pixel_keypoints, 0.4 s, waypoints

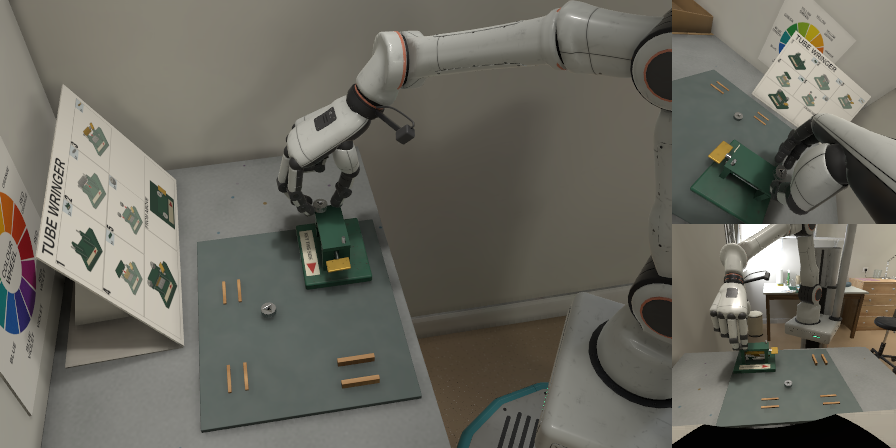R -25 -42 1184, 2 69 73, -99 14 -10, 30, tips 21 41 176, 33 92 178, 9 93 178, -14 57 94, -30 56 85. Base. Camera 934, -2 -70 -72

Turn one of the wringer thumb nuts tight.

R482384503495451511474475492t500500500m500501500r500500500l500500500
